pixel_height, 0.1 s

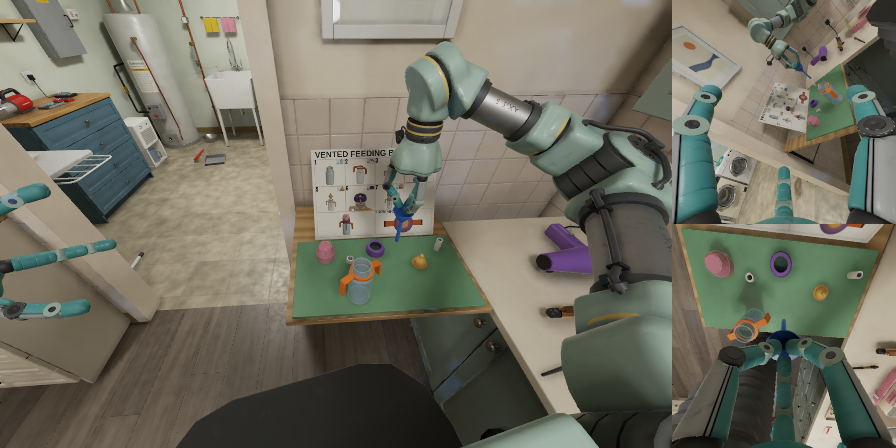R 153 311 419, 0 100 1, 93 0 -36, 8, tips 0 -12 146, 10 5 146, -12 7 146. L -349 236 216, 88 7 47, 41 37 -83, 142, tips 0 82 147, 71 -41 147, -71 -41 147. Base. Camera 593, 0 66 75, 100 0 0

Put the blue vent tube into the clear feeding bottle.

R380212285499510501492t500510495i487492492m513492492 L075248357500500500500 B500500500
